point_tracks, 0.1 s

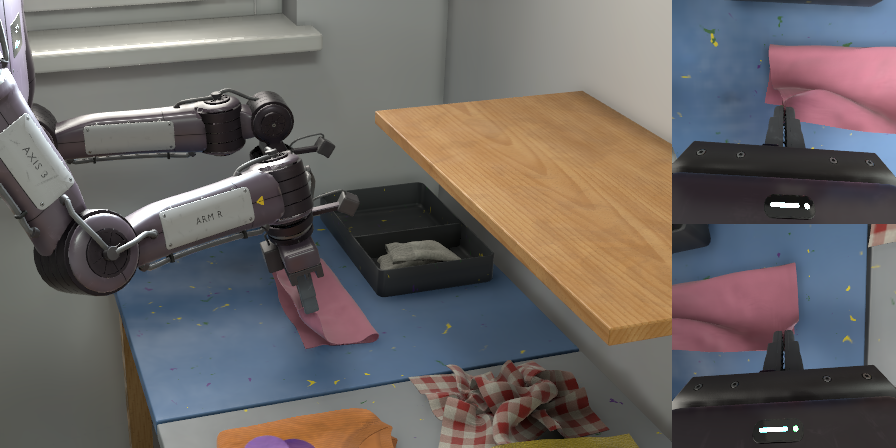R -38 112 1603, 19 82 53, 27 48 -84, 2. L -91 25 1794, 6 90 43, 26 40 -88, 2. Base. Camera 845, 1 -91 -42
0: (290.4, 232.5, 1.539)
1: (306.3, 297.1, 1.613)
2: (310.1, 305.4, 1.594)
10: (272.5, 169.6, 1.742)
11: (279.9, 241.5, 1.784)
12: (277.0, 235.9, 1.803)
base: (0.000, 0.000, 0.000)

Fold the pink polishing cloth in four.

0: (289.9, 232.1, 1.538)
1: (305.5, 296.2, 1.613)
2: (309.8, 305.7, 1.592)
10: (271.6, 169.1, 1.742)
11: (279.0, 240.9, 1.785)
12: (276.3, 235.7, 1.802)
